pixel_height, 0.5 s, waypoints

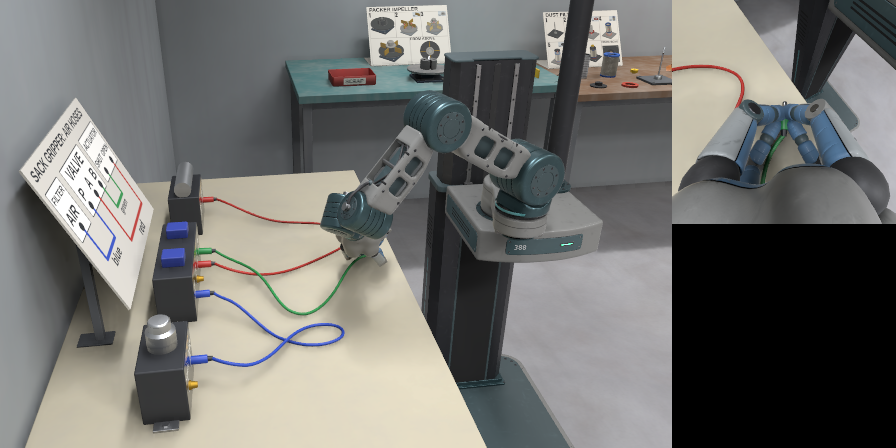R 82 710 1308, 28 64 72, 49 54 -68, 7, tips 0 -7 156, 9 0 157, 0 19 155, -18 0 156. Base. Camera 747, 0 45 89, 100 0 0

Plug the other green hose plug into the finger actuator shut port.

R355231061500482501493t500517489i473500480m500476486r525500485 B500500500
